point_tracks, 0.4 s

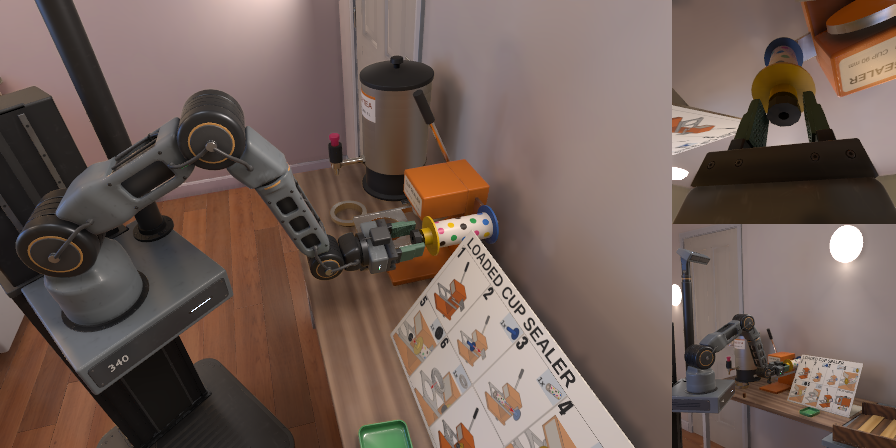R 160 31 885, 97 -19 13, -23 -79 57, 45. Base. Camera 1585, -6 -77 -63
0: (356.1, 249.4, 0.869)
1: (417.4, 251.1, 0.866)
2: (407.1, 225.7, 0.903)
base: (0.000, 0.000, 0.000)

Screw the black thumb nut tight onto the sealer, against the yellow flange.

0: (356.2, 249.4, 0.869)
1: (414.5, 250.5, 0.886)
2: (410.0, 225.5, 0.884)
